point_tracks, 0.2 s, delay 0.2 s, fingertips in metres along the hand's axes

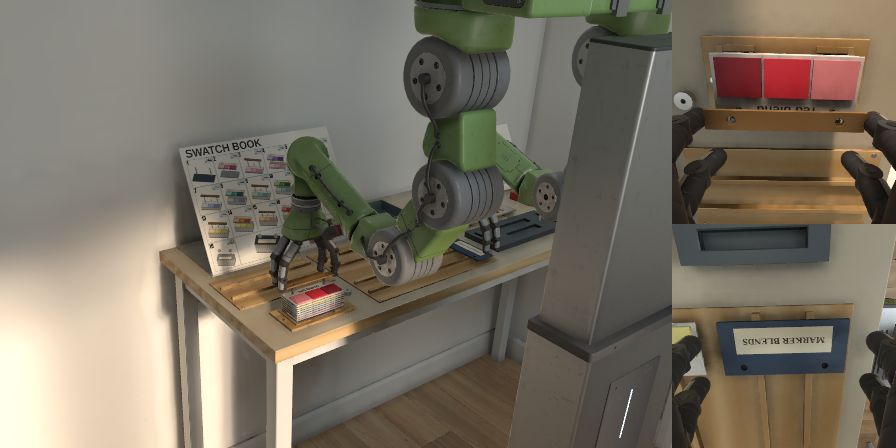R 333 32 1675, -5 92 39, 61 33 -72, 125, tips 19 -70 147, 18 71 147, -18 70 146, -18 -70 147. L -67 106 1400, -4 92 38, -80 20 -57, 115, tips 18 66 147, 18 -65 147, -18 -56 148, -18 57 149. Base. Camera 711, 4 -92 -39
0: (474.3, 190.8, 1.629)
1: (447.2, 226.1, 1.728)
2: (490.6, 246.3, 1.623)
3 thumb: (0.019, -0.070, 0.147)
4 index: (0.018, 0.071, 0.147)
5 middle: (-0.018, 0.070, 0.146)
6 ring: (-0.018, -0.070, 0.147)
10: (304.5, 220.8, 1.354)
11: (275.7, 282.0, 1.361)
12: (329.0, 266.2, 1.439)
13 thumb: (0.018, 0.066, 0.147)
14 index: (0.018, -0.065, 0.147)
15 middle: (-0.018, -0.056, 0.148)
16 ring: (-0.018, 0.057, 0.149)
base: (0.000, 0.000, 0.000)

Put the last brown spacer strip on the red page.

0: (473.9, 193.5, 1.632)
1: (446.9, 228.6, 1.730)
2: (490.2, 248.8, 1.626)
5 middle: (-0.018, 0.070, 0.147)
10: (304.3, 227.6, 1.360)
11: (278.6, 287.6, 1.371)
12: (325.9, 273.3, 1.440)
13 thumb: (0.018, 0.062, 0.148)
14 index: (0.018, -0.059, 0.147)
15 middle: (-0.018, -0.060, 0.147)
16 ring: (-0.018, 0.061, 0.148)
